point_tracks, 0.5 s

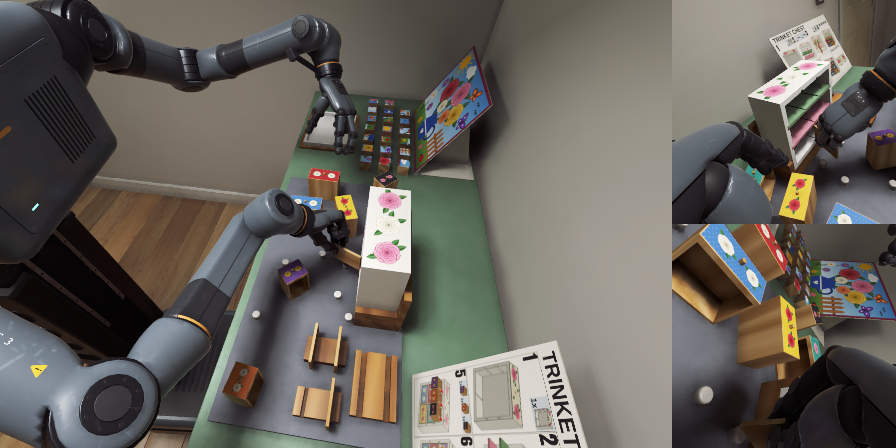R 0 52 755, 39 74 55, 49 -67 55, 0, tips 17 39 124, 24 55 126, 6 55 124, -14 43 56. L -24 -207 791, -30 81 50, -72 -54 43, 96, tips 17 11 122, 28 -100 125, 6 -106 125, -13 -40 67. Base. Camera 719, 2 -64 -77
0: (312.6, 205.7, 0.689)
1: (332.7, 248.5, 0.750)
2: (337.0, 242.4, 0.761)
3: (0.017, 0.039, 0.124)
4: (0.024, 0.055, 0.126)
5: (0.006, 0.055, 0.124)
6: (-0.014, 0.043, 0.056)
10: (340.4, 87.4, 0.731)
11: (308.6, 127.9, 0.816)
12: (342.6, 148.2, 0.766)
13: (0.017, 0.011, 0.122)
14: (0.028, -0.100, 0.125)
15: (0.006, -0.106, 0.125)
16: (-0.013, -0.040, 0.067)
base: (0.000, 0.000, 0.000)

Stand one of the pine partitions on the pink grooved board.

0: (308.0, 218.7, 0.660)
1: (332.5, 256.0, 0.732)
2: (334.2, 248.7, 0.745)
3: (0.023, 0.067, 0.111)
4: (0.022, 0.035, 0.117)
5: (0.006, 0.044, 0.119)
10: (340.4, 87.5, 0.730)
11: (308.6, 127.9, 0.816)
12: (342.6, 148.3, 0.766)
14: (0.029, -0.104, 0.124)
